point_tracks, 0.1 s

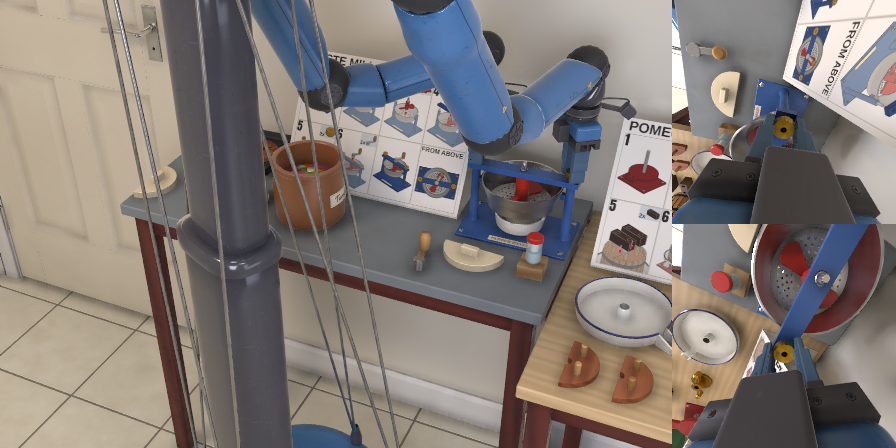R 462 -101 1769, 3 83 56, -17 -55 82, 29. L 288 -144 1842, 3 83 56, 36 -53 76, 29. Base. Camera 1087, -3 -83 -56
0: (579.5, 116.1, 1.702)
1: (576.8, 177.4, 1.749)
2: (567.1, 164.9, 1.789)
10: (480.5, 99.0, 1.775)
11: (479.9, 146.6, 1.861)
12: (474.0, 158.1, 1.824)
base: (0.000, 0.000, 0.000)

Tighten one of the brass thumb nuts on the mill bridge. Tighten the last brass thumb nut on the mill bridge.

0: (579.7, 116.2, 1.702)
1: (571.6, 173.8, 1.762)
2: (572.5, 168.7, 1.777)
10: (480.0, 98.9, 1.775)
11: (479.8, 150.5, 1.848)
12: (473.3, 154.0, 1.838)
